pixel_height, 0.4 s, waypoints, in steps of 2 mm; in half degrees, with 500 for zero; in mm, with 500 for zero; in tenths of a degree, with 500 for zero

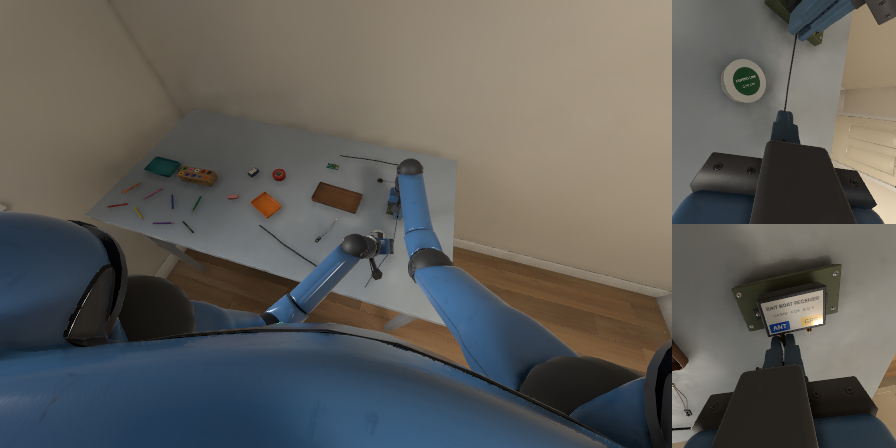R 241 750 478, 5 99 -11, 95 -8 -29, 8. L 192 746 344, 62 71 33, 78 -57 -24, 0. Base. Camera 1590, 0 86 51, 100 0 0

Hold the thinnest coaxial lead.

R397215420510500532492 L389246422500500500501 B500500500
